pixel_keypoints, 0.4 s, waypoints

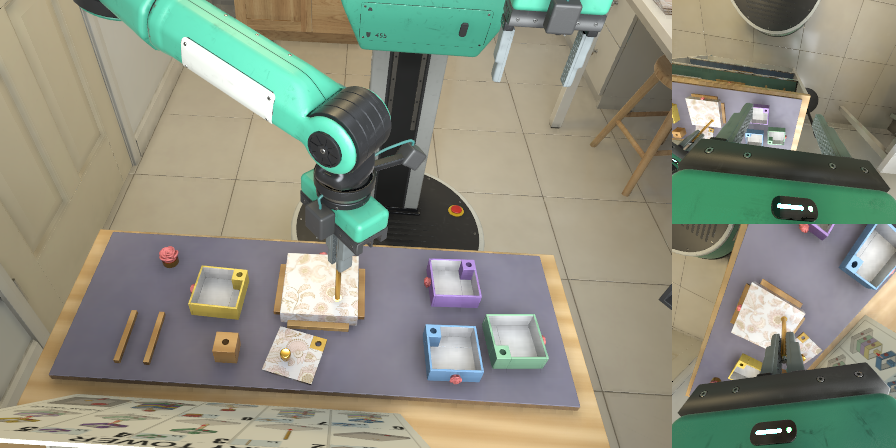R 5 45 700, -3 68 73, 62 59 -52, 7. L 263 -202 708, -3 68 74, 100 8 -4, 82. Base. Camera 1432, 3 -68 -74

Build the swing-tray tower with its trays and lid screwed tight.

R506451501505539501499558501 L725142500733278500656270500 B500500500
